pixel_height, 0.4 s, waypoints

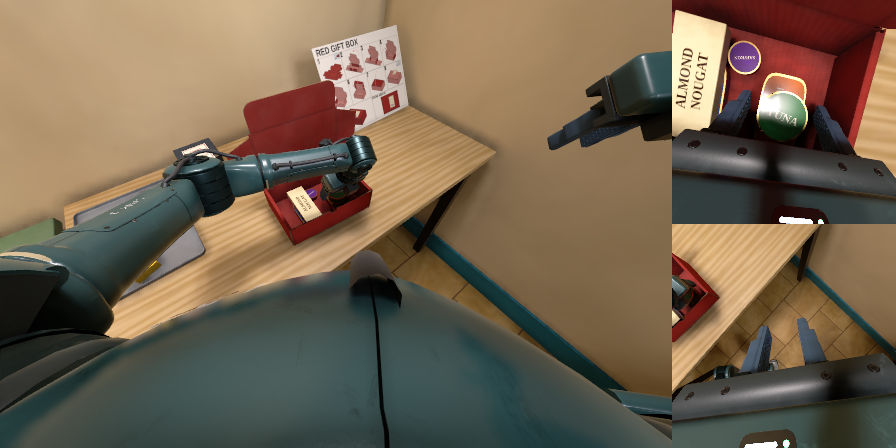R 335 186 280, 6 88 47, 100 -8 3, 33. L 0 487 470, -24 90 37, 84 0 54, 78. Base. Head 7 55. Camera 534, 0 81 58, 100 0 0

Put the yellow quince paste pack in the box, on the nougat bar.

R574137348500500500500 L331179098 B500500500
